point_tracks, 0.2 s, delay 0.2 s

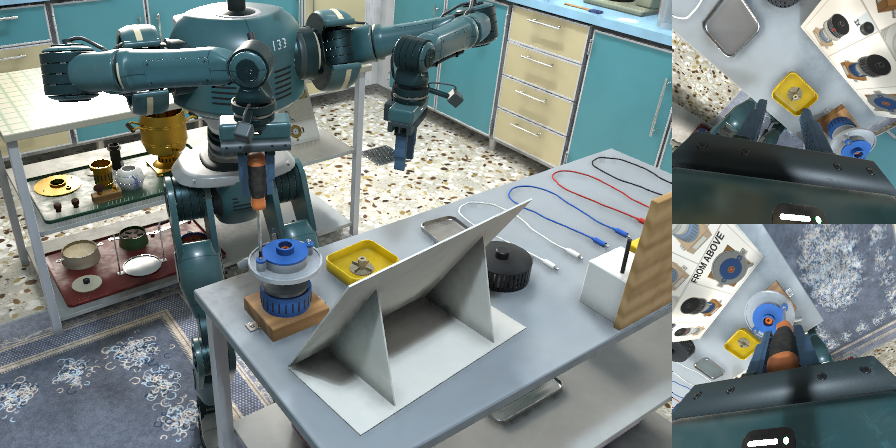R -131 -63 1121, -2 86 51, -99 6 -14, 29. L 135 -130 1329, -3 86 51, -38 46 -80, 47. Base. Camera 822, 2 -86 -51
0: (253.4, 118.0, 1.059)
1: (271.2, 184.7, 1.124)
2: (241.8, 186.4, 1.117)
10: (408.7, 99.5, 1.268)
11: (398.1, 164.0, 1.302)
12: (408.2, 150.9, 1.356)
base: (0.000, 0.000, 0.000)

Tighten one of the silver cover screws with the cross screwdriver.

0: (252.2, 119.8, 1.064)
1: (258.7, 189.0, 1.119)
2: (251.3, 184.8, 1.131)
10: (408.7, 99.6, 1.267)
11: (398.2, 164.1, 1.302)
12: (408.2, 151.0, 1.356)
